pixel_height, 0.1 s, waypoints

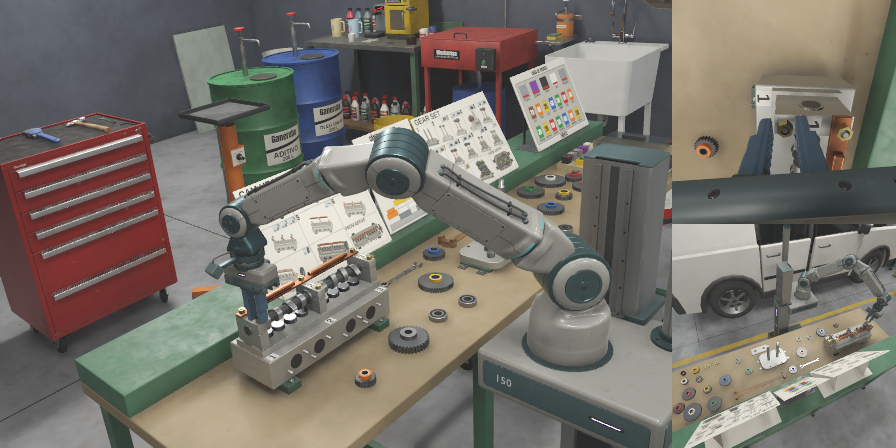R -229 722 1230, 0 100 0, -81 0 59, 20. Base. Camera 906, -4 40 92, 100 9 0

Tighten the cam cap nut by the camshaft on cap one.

R256314184500416500500 B500500500
